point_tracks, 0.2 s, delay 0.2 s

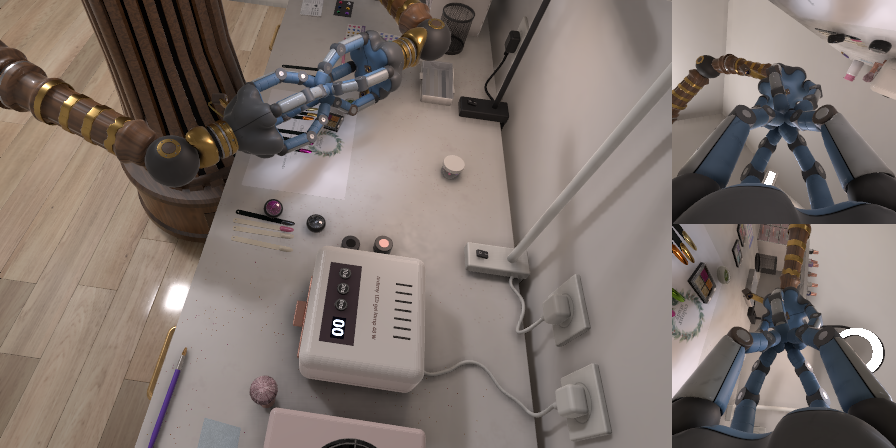R -36 -234 788, 80 -48 37, 41 -3 -91, 21, tips 0 -20 179, 22 -2 180, 1 20 178, -23 -6 180. L -22 -248 792, -79 49 -37, 23 79 56, 11, tips 0 13 176, 13 1 175, -4 -17 178, -4 -1 170. Camera 1442, 7 -54 -84
0: (259.3, 121.1, 0.743)
1: (311.4, 99.0, 0.806)
2: (319.6, 92.5, 0.769)
3: (0.000, -0.020, 0.179)
4: (0.022, -0.002, 0.180)
5: (0.001, 0.020, 0.178)
6: (-0.023, -0.006, 0.180)
10: (371.9, 66.4, 0.837)
11: (325.0, 97.2, 0.800)
12: (321.0, 81.2, 0.783)
13: (0.000, 0.013, 0.176)
14: (0.013, 0.001, 0.175)
15: (-0.004, -0.017, 0.178)
16: (-0.004, -0.001, 0.170)

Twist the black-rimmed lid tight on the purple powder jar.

0: (259.3, 120.9, 0.743)
1: (312.6, 97.8, 0.800)
2: (318.2, 93.4, 0.775)
3: (0.000, -0.017, 0.178)
4: (0.012, -0.006, 0.175)
5: (0.009, 0.019, 0.178)
6: (-0.015, 0.004, 0.176)
10: (372.0, 66.2, 0.837)
11: (324.9, 96.2, 0.799)
12: (321.3, 81.8, 0.784)
13: (0.000, 0.013, 0.177)
14: (0.013, 0.000, 0.176)
15: (0.000, -0.011, 0.176)
16: (-0.012, 0.000, 0.176)
